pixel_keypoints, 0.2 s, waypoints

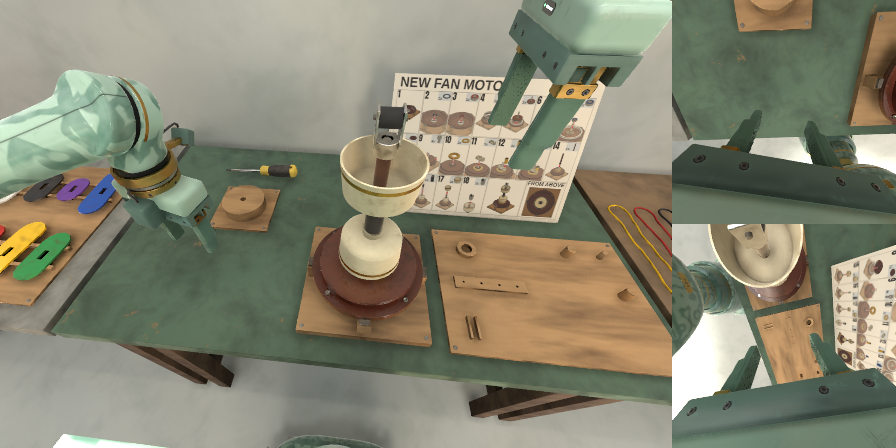R 186 -95 289, 0 63 77, 10 -77 63, 70. L -232 22 445, 1 64 76, 93 27 -24, 60. Base. Head 6 50. Camera 495, 0 -64 -77

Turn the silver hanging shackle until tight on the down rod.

R796204583723437556691361555 L320436499378530499338509499 B500500501 E505502
